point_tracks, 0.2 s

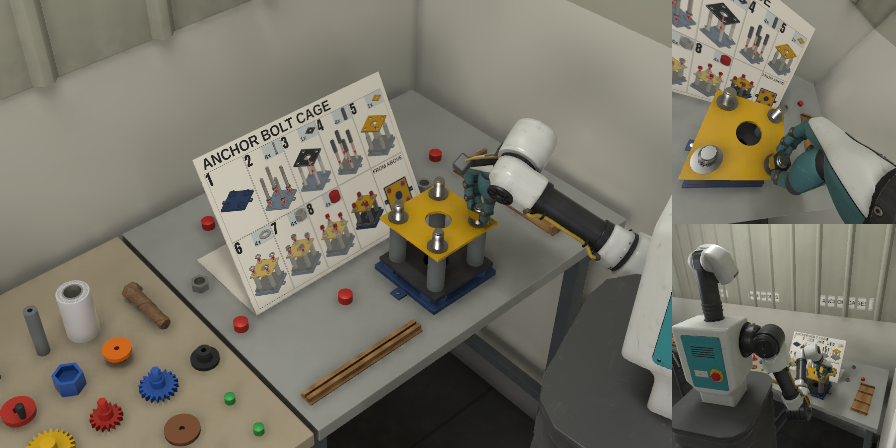R 251 -27 1660, -1 78 63, -29 -60 75, 25, tips 15 27 125, 23 66 126, 7 67 126, -10 40 66, -21 39 60. Base. Camera 1237, -2 -75 -66
0: (486.2, 150.6, 1.585)
1: (483.8, 215.0, 1.643)
2: (473.5, 199.9, 1.677)
3: (0.015, 0.027, 0.125)
4: (0.023, 0.066, 0.126)
5: (0.007, 0.067, 0.126)
6: (-0.010, 0.040, 0.066)
7: (-0.021, 0.039, 0.060)
base: (0.000, 0.000, 0.000)

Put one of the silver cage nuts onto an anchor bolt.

0: (485.2, 151.5, 1.586)
1: (477.4, 213.6, 1.649)
2: (479.4, 203.3, 1.672)
3: (0.017, 0.045, 0.120)
4: (0.022, 0.058, 0.124)
5: (0.007, 0.060, 0.123)
